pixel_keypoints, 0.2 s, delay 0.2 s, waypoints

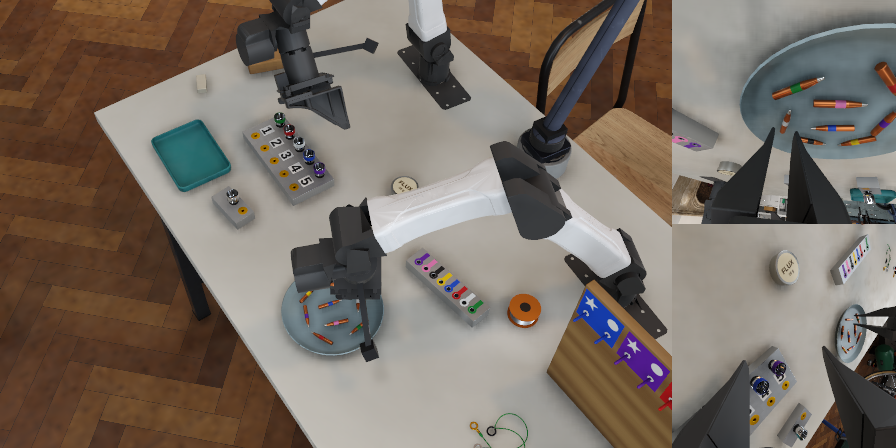R 9 -188 1426, 28 92 27, 20 22 -96, 75. L 37 120 1307, 3 12 99, -100 0 3, 19. Camera 1162, -2 -58 -81

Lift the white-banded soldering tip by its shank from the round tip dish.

R486249500499342500509349500 L520605506507608505534609505
